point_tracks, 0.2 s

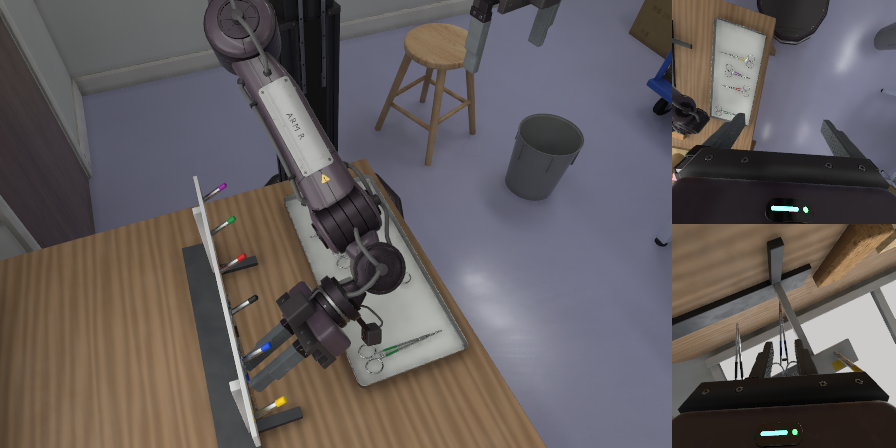R -104 191 651, -76 65 -5, 42 43 -80, 30. L 229 -237 671, -1 62 78, 85 -41 34, 110. Camera 738, 1 -63 -78
0: (325.2, 309.4, 0.657)
1: (249.5, 357.2, 0.670)
2: (260.8, 382.8, 0.631)
10: (533.2, -46.1, 0.578)
11: (539.1, 33.4, 0.693)
12: (468.3, 61.8, 0.649)

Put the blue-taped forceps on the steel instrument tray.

0: (324.8, 309.4, 0.657)
1: (252.3, 364.6, 0.658)
2: (256.8, 374.9, 0.642)
10: (533.0, -46.2, 0.578)
11: (538.9, 33.5, 0.693)
12: (468.1, 61.7, 0.649)
